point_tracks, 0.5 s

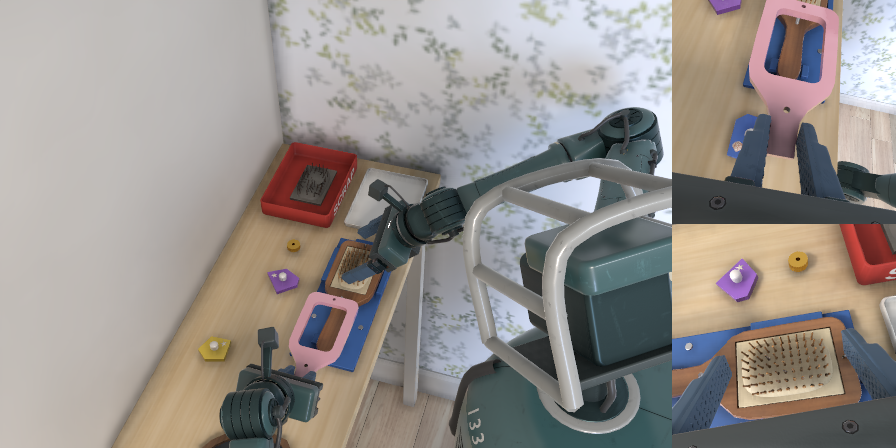R 39 52 1465, -63 35 70, 28 -73 62, 94. L -55 230 1272, 26 -6 96, 95 21 -24, 23. Base. Camera 1170, -4 -68 -73
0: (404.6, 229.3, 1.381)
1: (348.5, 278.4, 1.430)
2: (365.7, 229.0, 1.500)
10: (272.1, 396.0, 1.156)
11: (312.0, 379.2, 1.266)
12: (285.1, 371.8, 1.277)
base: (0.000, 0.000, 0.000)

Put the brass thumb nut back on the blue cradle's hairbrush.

0: (358.6, 203.6, 1.389)
1: (340.0, 268.4, 1.456)
2: (320.1, 212.6, 1.503)
10: (271.9, 396.0, 1.156)
11: (304.6, 377.1, 1.269)
12: (292.2, 373.7, 1.274)
